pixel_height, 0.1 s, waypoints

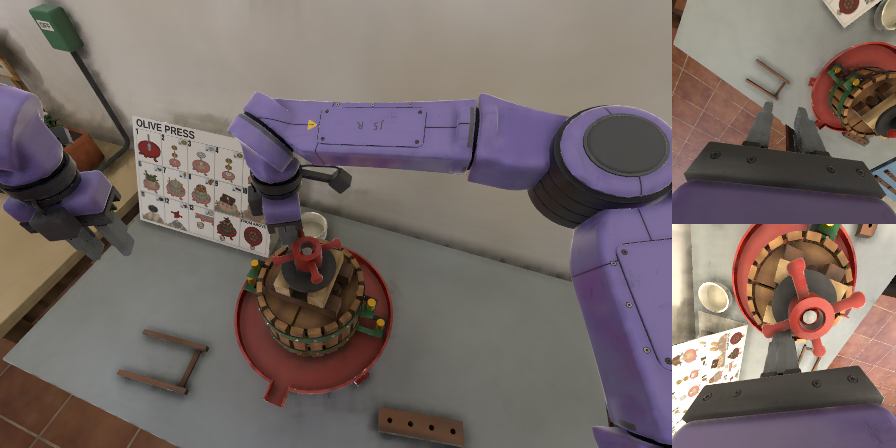R -79 445 323, 0 100 -1, 17 -1 -99, 0. L -330 391 266, 0 100 0, 98 0 17, 32. Base. Head 0 52. Camera 754, 0 79 62, 100 0 0

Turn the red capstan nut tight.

R292232308501500500501 L110244362499500500500 B500500500 E500499
